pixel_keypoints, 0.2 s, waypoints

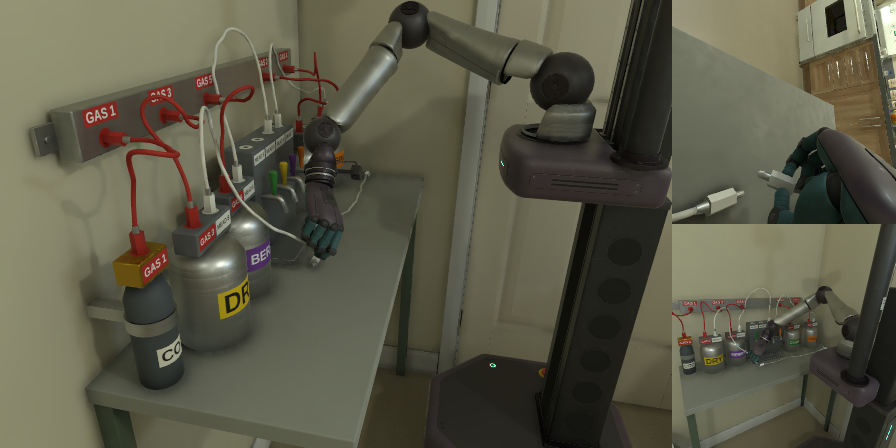R -49 60 980, -44 87 24, 52 46 -72, 3, tips 18 33 106, 18 59 108, 7 43 69, -10 40 61, -21 40 55. Base. Camera 508, 0 -91 -41

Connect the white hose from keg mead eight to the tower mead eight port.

R502458497473535495477541499t501509496i502489494m500500497r500500498l501500499 B500500500
